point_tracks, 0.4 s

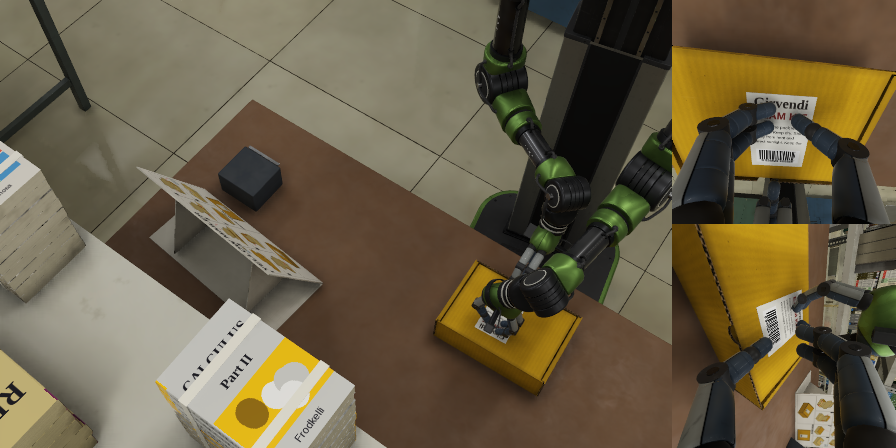R 409 135 1788, -47 87 14, -35 -4 -93, 25, tips 0 -22 145, 12 21 147, -12 21 147. L 351 218 1769, 2 53 85, -83 -46 31, 17, tips 0 17 143, 12 -17 145, -12 -18 145. Base. Camera 1730, -3 -52 -85
0: (545.2, 236.6, 1.772)
1: (519.3, 283.0, 1.810)
2: (516.5, 283.5, 1.767)
3: (0.000, -0.022, 0.145)
4: (0.012, 0.021, 0.147)
5: (-0.012, 0.021, 0.147)
10: (502.2, 297.4, 1.667)
11: (486.1, 317.5, 1.774)
12: (501.0, 325.9, 1.763)
13: (0.000, 0.017, 0.143)
14: (0.012, -0.017, 0.145)
15: (-0.012, -0.018, 0.145)
base: (0.000, 0.000, 0.000)

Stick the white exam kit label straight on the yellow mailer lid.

0: (562.7, 209.2, 1.782)
1: (536.3, 255.7, 1.820)
2: (533.8, 255.5, 1.778)
5: (-0.012, 0.020, 0.146)
10: (505.0, 295.5, 1.673)
11: (487.8, 314.7, 1.782)
12: (505.7, 324.7, 1.769)
13: (0.000, 0.020, 0.145)
14: (0.012, -0.020, 0.146)
15: (-0.012, -0.021, 0.146)
